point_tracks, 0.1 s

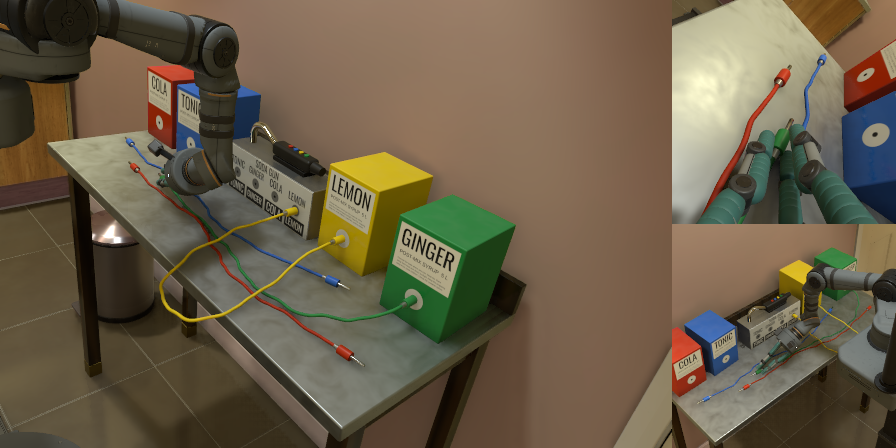R -408 -111 1311, -57 0 82, -14 -99 -9, 19. Camera 605, 15 -87 -47
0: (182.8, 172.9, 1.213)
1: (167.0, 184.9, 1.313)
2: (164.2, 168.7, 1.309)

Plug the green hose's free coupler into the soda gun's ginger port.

0: (184.0, 173.0, 1.207)
1: (168.0, 184.2, 1.307)
2: (165.8, 172.0, 1.305)
